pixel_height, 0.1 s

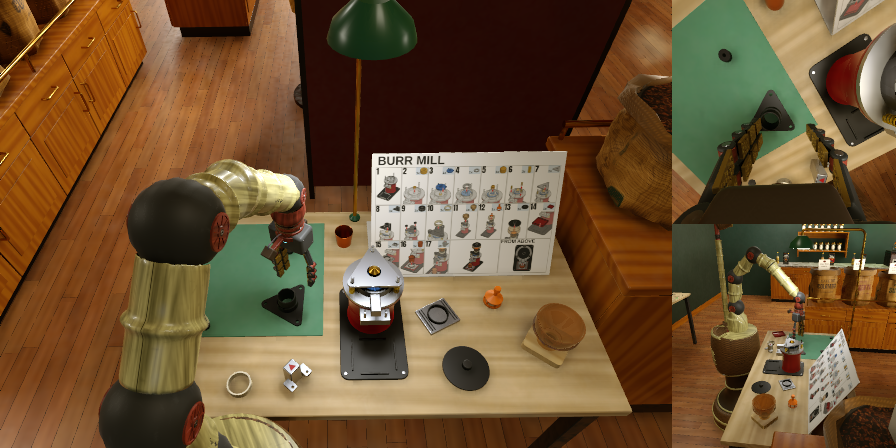R -110 924 661, 1 100 -1, 87 -1 -49, 71. Base. Camera 1084, -1 75 67, 100 1 0

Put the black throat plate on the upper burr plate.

R289280124501500501499 B500500500
